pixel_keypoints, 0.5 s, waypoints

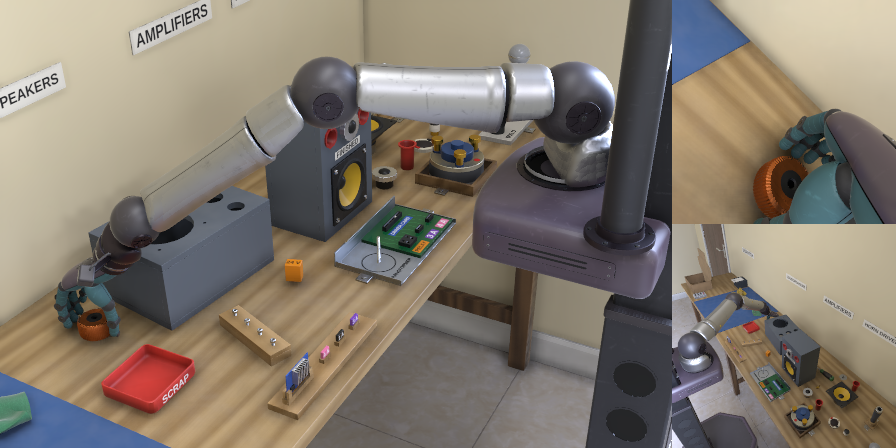R -402 164 1448, 4 86 51, -93 -15 33, 71, tips 15 3 125, 21 90 126, 4 89 125, -13 90 122, -28 91 109. Base. Camera 1691, -3 -86 -51

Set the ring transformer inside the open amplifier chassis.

R240554503272652505237637501t500502500i500487500m500486500r500486500l500488500 B500500500
